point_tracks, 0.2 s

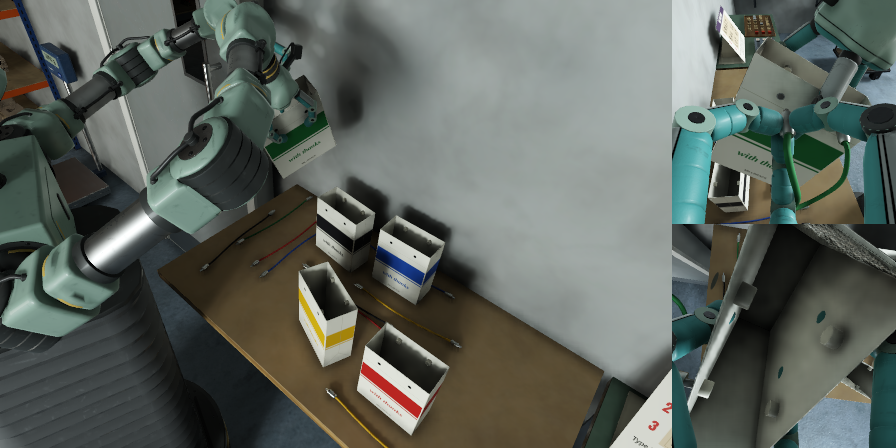R -96 -212 900, 21 40 89, 48 76 -45, 65, tips 0 -50 146, 32 19 146, -28 21 145. L -124 -310 911, 59 74 -34, -53 3 -85, 6, tips 0 13 132, 8 -5 132, -9 -6 133. Base. Camera 1801, 6 -73 -68
0: (269.7, 82.8, 0.792)
1: (280.7, 109.2, 0.919)
2: (298.2, 135.5, 0.881)
3: (0.000, -0.050, 0.146)
4: (0.032, 0.019, 0.146)
5: (-0.028, 0.021, 0.145)
10: (247.9, 44.4, 0.952)
11: (272.9, 76.2, 0.900)
12: (280.9, 79.3, 0.922)
13: (0.000, 0.013, 0.132)
14: (0.008, -0.005, 0.132)
15: (-0.009, -0.006, 0.133)
base: (0.000, 0.000, 0.000)

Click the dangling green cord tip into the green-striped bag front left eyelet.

0: (269.6, 82.7, 0.792)
1: (282.1, 111.4, 0.915)
2: (296.5, 133.0, 0.884)
3: (0.000, -0.037, 0.145)
4: (0.032, 0.011, 0.145)
5: (-0.030, 0.014, 0.145)
10: (249.6, 44.7, 0.952)
11: (274.7, 77.1, 0.902)
12: (280.9, 79.5, 0.918)
13: (0.000, 0.000, 0.123)
14: (-0.008, 0.004, 0.118)
15: (0.009, 0.005, 0.118)
